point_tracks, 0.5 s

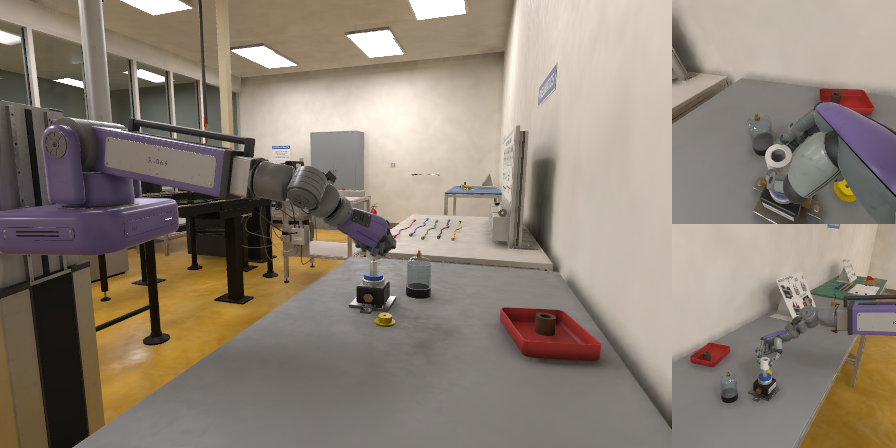R 89 54 882, 17 65 74, 96 5 -27, 27, tips 16 23 122, 23 64 123, 7 65 122, -8 29 64, -17 31 56. Base. Camera 312, -1 -99 -14
0: (368.4, 211.4, 0.793)
1: (364.2, 246.5, 0.888)
2: (384.6, 247.8, 0.876)
3: (0.016, 0.023, 0.122)
4: (0.023, 0.064, 0.123)
5: (0.007, 0.065, 0.122)
6: (-0.008, 0.029, 0.064)
7: (-0.017, 0.031, 0.056)
base: (0.000, 0.000, 0.000)

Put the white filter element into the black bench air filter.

0: (368.1, 224.7, 0.797)
1: (367.3, 258.6, 0.890)
2: (381.0, 259.6, 0.881)
3: (0.018, 0.037, 0.118)
4: (0.022, 0.056, 0.121)
5: (0.006, 0.059, 0.120)
6: (-0.009, 0.028, 0.063)
7: (-0.017, 0.031, 0.057)
